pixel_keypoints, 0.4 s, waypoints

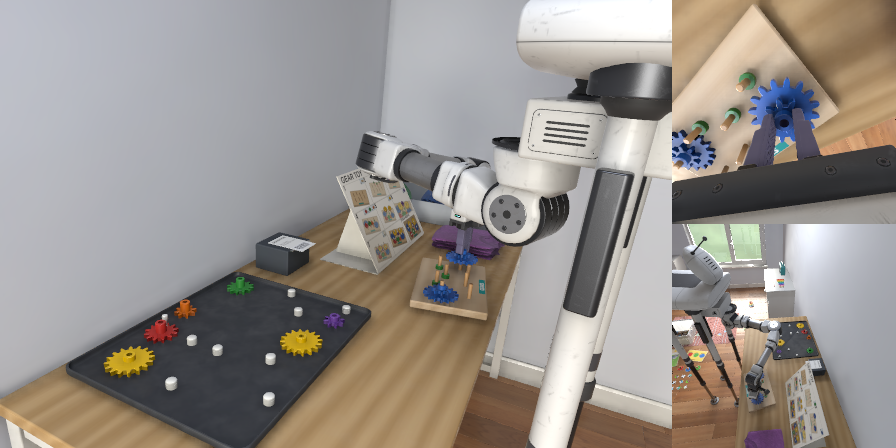R 360 69 1317, -6 95 32, 70 -19 69, 21. Base. Camera 553, 5 -95 -32

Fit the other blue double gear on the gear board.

R630486506622548511625545500
